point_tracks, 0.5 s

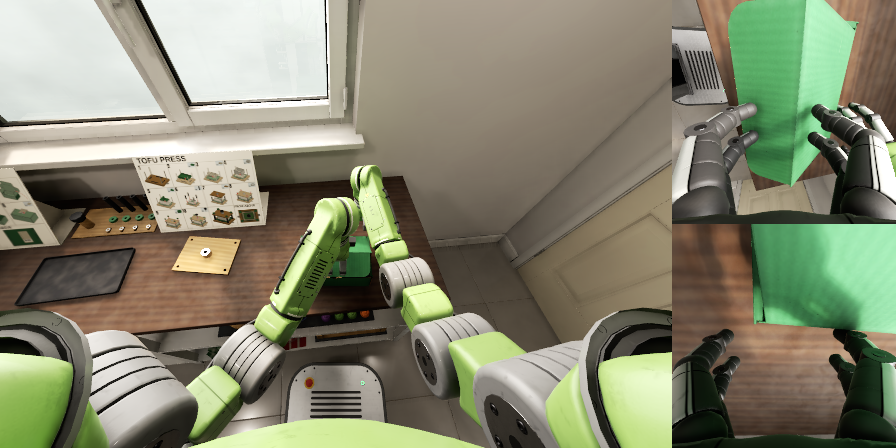R 89 20 875, 0 58 81, -100 8 -6, 112, tips 18 -64 147, 18 63 147, -18 64 147, -18 -64 147. L 0 97 698, 0 44 90, 1 -90 44, 61, tips 19 38 147, 18 -38 146, -18 -39 147, -18 38 146. Base. Head 0 54. Camera 798, 0 -59 -81
0: (361.5, 208.0, 0.777)
1: (376.0, 226.9, 0.878)
2: (341.2, 229.8, 0.871)
3: (0.018, -0.064, 0.147)
4: (0.018, 0.063, 0.147)
5: (-0.018, 0.064, 0.147)
6: (-0.018, -0.064, 0.147)
10: (335.2, 240.7, 0.590)
11: (335.2, 242.9, 0.716)
12: (335.1, 268.8, 0.680)
13: (0.019, 0.038, 0.147)
14: (0.018, -0.038, 0.146)
15: (-0.018, -0.039, 0.147)
16: (-0.018, 0.038, 0.146)
base: (0.000, 0.000, 0.000)
head: (-0.001, 0.943)

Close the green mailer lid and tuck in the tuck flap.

0: (361.5, 208.0, 0.778)
1: (376.1, 226.8, 0.879)
2: (341.0, 229.9, 0.871)
4: (0.018, 0.065, 0.147)
10: (335.3, 237.7, 0.634)
11: (335.3, 241.2, 0.759)
12: (335.2, 265.1, 0.723)
14: (0.018, -0.038, 0.147)
15: (-0.018, -0.037, 0.147)
16: (-0.018, 0.039, 0.146)
